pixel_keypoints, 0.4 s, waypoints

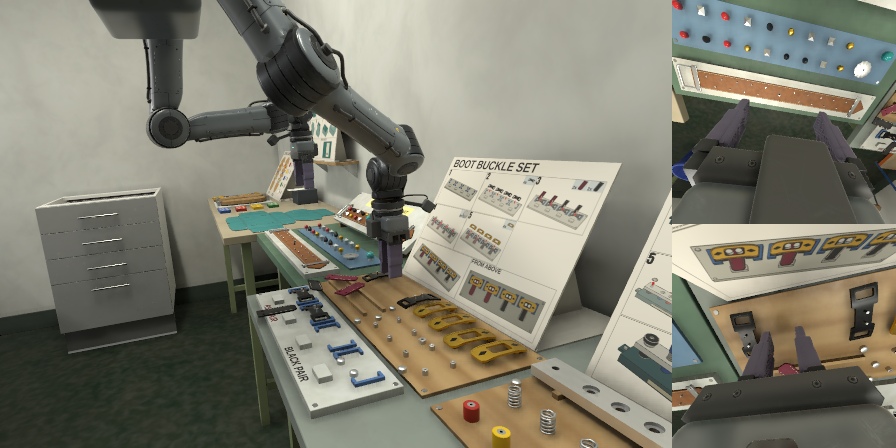R 119 98 934, 7 98 20, 31 17 -94, 32. L -94 -122 1285, 7 98 20, 33 17 -93, 94. Base. Camera 1130, -7 -98 -20

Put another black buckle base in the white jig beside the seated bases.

R541478551540551549548560551 L464377500 B500500500
